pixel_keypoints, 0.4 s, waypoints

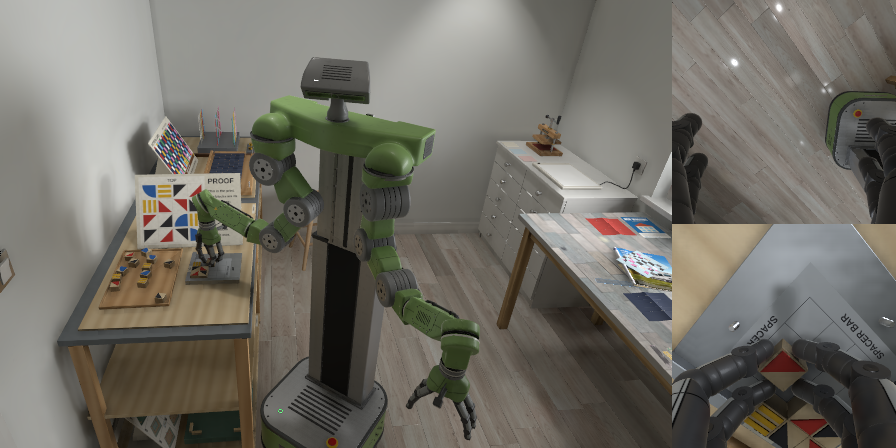R -485 139 1802, -5 86 50, 78 35 -52, 13, tips 19 -15 146, 18 14 146, -18 14 146, -18 -16 146. L 255 462 1131, -5 86 50, -84 -31 44, 126, tips 18 74 147, 18 -74 147, -18 -74 147, -18 74 147. Base. Camera 1094, 5 -86 -50

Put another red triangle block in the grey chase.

R377504505376539506384546503t499499500i500502500m500503500r500499500 L612730500 B500500500
